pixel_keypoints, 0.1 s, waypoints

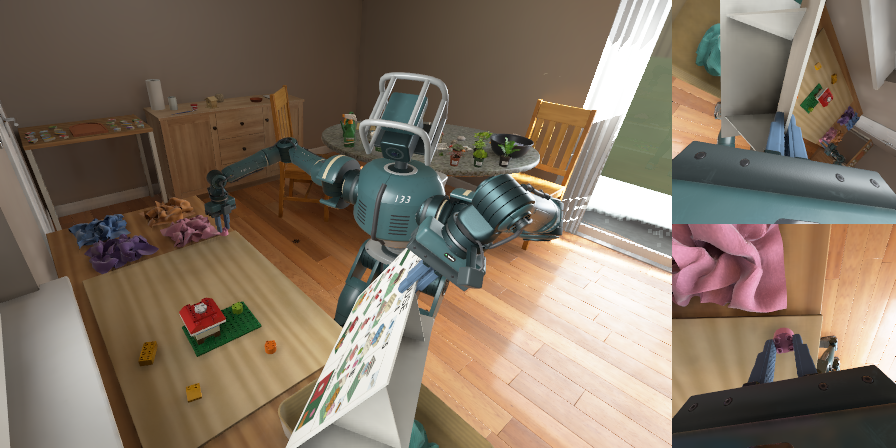R -451 14 1485, -3 86 50, 63 -37 68, 25. L 121 106 620, -50 65 58, -80 -61 0, 3. Base. Camera 828, 3 -86 -50

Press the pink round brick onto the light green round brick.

R386459476386502479392497475 L620527501566588501575597501
